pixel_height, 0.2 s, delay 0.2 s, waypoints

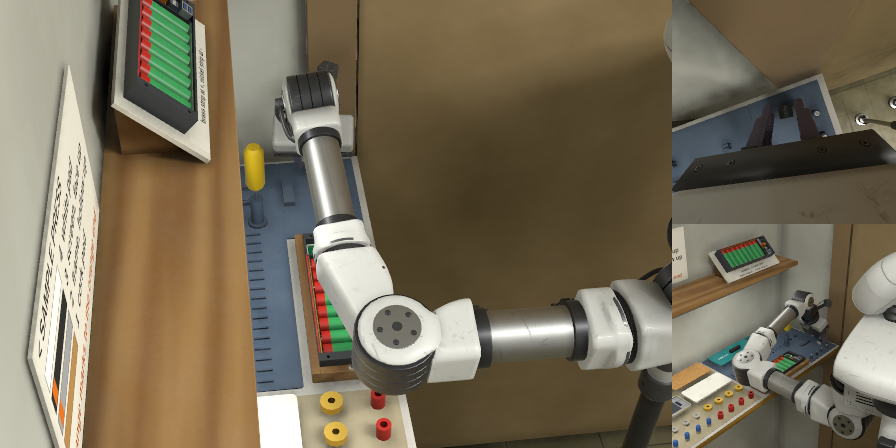R -32 996 1209, 1 87 50, 100 0 -2, 30. Camera 1021, 0 68 73, 100 0 0

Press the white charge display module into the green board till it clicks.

R314160023500500500500
